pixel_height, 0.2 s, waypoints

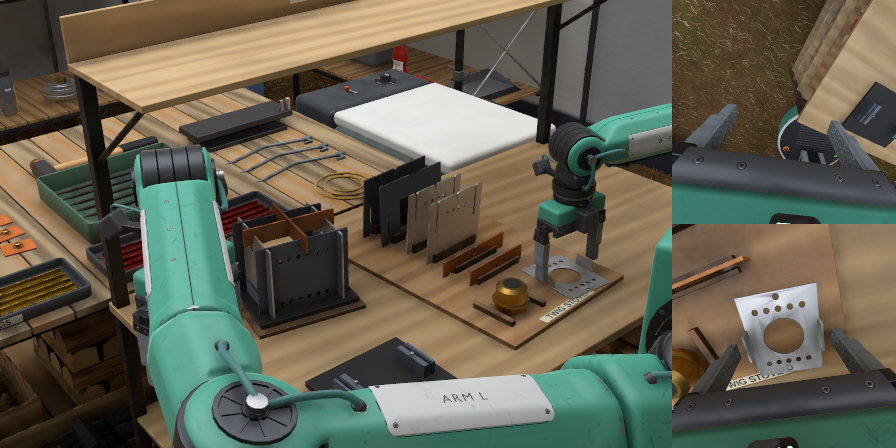R 374 780 1310, 2 100 -1, 84 -1 55, 110. L -173 594 824, 0 100 0, 58 0 81, 110. Base. Camera 820, -1 47 88, 100 2 0

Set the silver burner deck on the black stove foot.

R566267028500500500500 L195348226500500500500 B500500500
